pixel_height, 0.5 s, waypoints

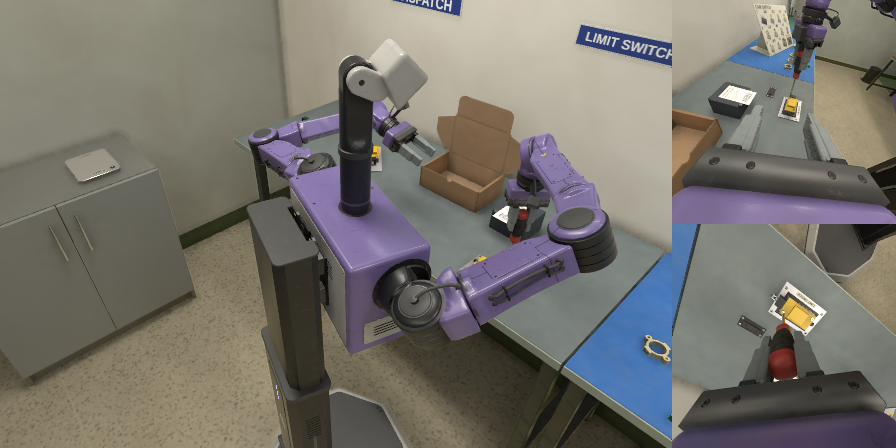R 451 741 916, 0 100 0, -100 0 8, 30. L 242 683 1170, 70 34 -63, -67 0 -74, 58. Base. Camera 942, -1 62 78, 100 2 0

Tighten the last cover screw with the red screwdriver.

R489215205500487500490 L423155259499500500500 B500500501
